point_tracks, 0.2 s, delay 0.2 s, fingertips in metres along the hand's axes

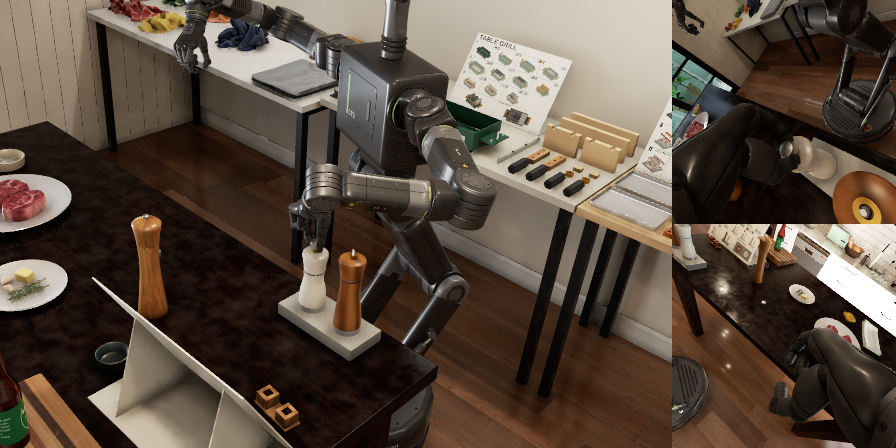R -383 -429 2103, 17 89 42, -41 45 -79, 15, tips 17 26 107, 18 68 107, 6 44 74, -10 40 66, -21 39 60. L -44 40 1577, -7 85 53, 22 53 -82, 13, tips 22 -33 124, 24 -64 126, 5 -58 124, -10 -41 57, -22 -41 52. Base. Camera 1056, 7 -85 -52
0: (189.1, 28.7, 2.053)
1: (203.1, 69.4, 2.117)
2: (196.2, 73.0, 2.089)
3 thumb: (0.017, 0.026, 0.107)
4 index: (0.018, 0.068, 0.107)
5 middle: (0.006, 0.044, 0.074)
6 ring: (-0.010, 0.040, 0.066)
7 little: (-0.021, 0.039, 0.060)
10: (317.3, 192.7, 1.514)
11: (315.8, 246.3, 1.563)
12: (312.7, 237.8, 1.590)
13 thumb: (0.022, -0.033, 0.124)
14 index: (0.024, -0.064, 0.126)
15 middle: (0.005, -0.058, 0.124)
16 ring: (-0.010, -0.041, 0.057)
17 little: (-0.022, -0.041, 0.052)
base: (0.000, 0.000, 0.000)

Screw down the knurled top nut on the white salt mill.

0: (189.1, 28.7, 2.053)
1: (203.0, 69.4, 2.117)
2: (196.1, 73.0, 2.089)
7 little: (-0.021, 0.039, 0.059)
10: (317.2, 192.4, 1.514)
11: (314.5, 244.3, 1.569)
12: (314.0, 239.1, 1.586)
13 thumb: (0.013, -0.064, 0.108)
14 index: (0.020, -0.042, 0.117)
15 middle: (0.005, -0.046, 0.118)
16 ring: (-0.011, -0.042, 0.056)
17 little: (-0.021, -0.041, 0.051)
